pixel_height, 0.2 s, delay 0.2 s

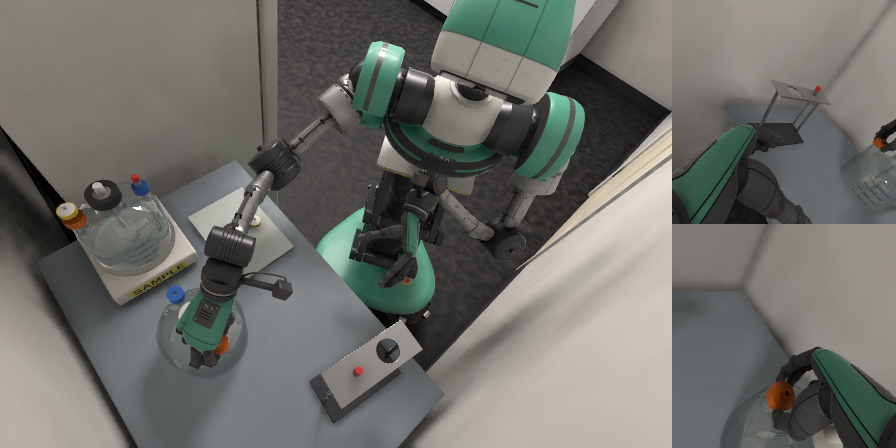R -122 727 168, 0 100 0, -40 0 -92, 30, tips 11 25 123, 24 70 124, 6 71 124, -10 40 62, -21 39 56. L 182 741 365, -82 48 -32, -40 -9 91, 96, tips 15 12 123, 21 -106 124, 4 -106 125, -13 -107 122, -28 -104 102. Base. Camera 893, 11 85 52, 99 -13 0

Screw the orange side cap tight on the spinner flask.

R217343162501526501485t509515497i499493499m500492498r500500497l500500497 L371259151500500500500 B500500500
